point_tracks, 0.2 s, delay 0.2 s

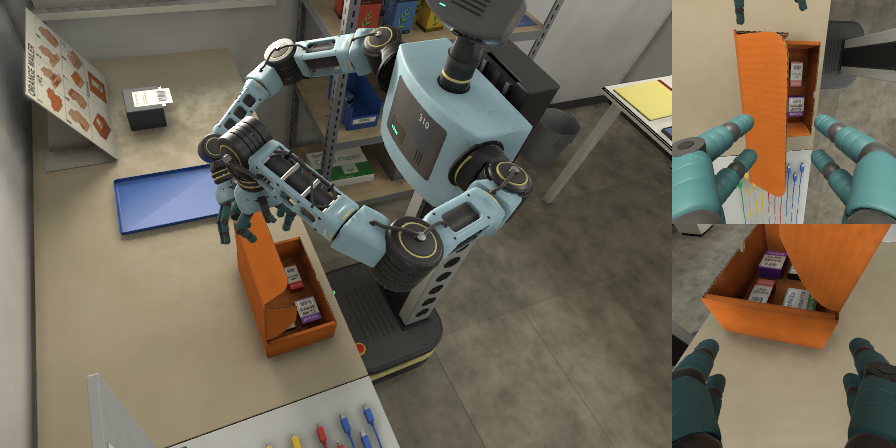R -229 12 1190, 37 91 16, -81 40 -43, 112, tips 18 -66 131, 19 66 131, -19 66 131, -19 -66 131. L -138 1 907, 3 58 82, 92 -32 20, 53, tips 19 34 131, 19 -35 131, -19 -34 131, -19 34 131. Base. Camera 1794, 13 -61 -78
0: (228.0, 184.7, 1.170)
1: (268.9, 217.5, 1.218)
2: (223.7, 238.2, 1.162)
3: (0.018, -0.066, 0.131)
4: (0.019, 0.066, 0.131)
5: (-0.019, 0.066, 0.131)
6: (-0.019, -0.066, 0.131)
10: (255.2, 184.3, 0.809)
11: (282.8, 217.5, 0.914)
12: (247.7, 229.4, 0.900)
13: (0.019, 0.034, 0.131)
14: (0.019, -0.035, 0.131)
15: (-0.019, -0.034, 0.131)
16: (-0.019, 0.034, 0.131)
base: (0.000, 0.000, 0.000)

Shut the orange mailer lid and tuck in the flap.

0: (228.0, 185.5, 1.171)
1: (268.6, 218.6, 1.219)
2: (223.2, 239.0, 1.162)
6: (-0.019, -0.067, 0.131)
10: (223.3, 174.7, 0.835)
11: (252.6, 208.0, 0.942)
12: (217.5, 219.1, 0.926)
13: (0.019, 0.035, 0.131)
16: (-0.019, 0.035, 0.131)
